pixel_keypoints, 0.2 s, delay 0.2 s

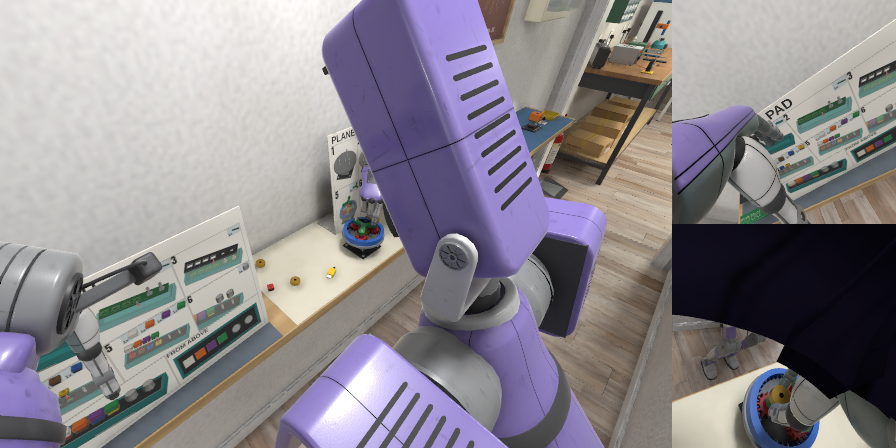R 106 -17 957, -1 79 61, -19 60 -78, 10, tips 15 30 124, 15 64 125, 7 45 62, -10 43 55. L -286 151 401, -3 79 61, 76 41 -50, 96, tips 15 12 123, 21 -106 124, 4 -106 125, -13 -107 122. Base. Camera 1544, 3 -80 -61

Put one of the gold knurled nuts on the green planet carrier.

R541433501539487496536493505t502513497i502486496m500500500r500500500 B500500500
